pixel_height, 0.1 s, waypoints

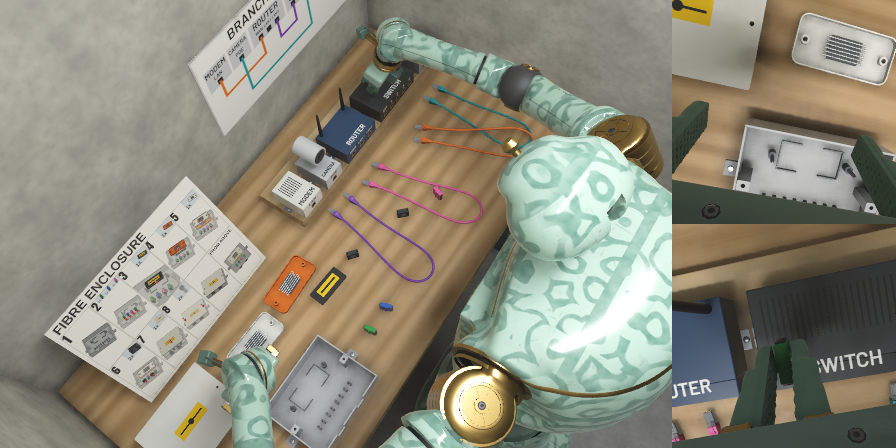R -37 1170 965, -28 94 19, 56 0 83, 13. L -298 1146 233, -22 96 16, 58 0 81, 110. Base. Camera 1303, -10 89 44, 99 11 0

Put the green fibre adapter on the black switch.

R373090109501501500496 L251380157 B500500500
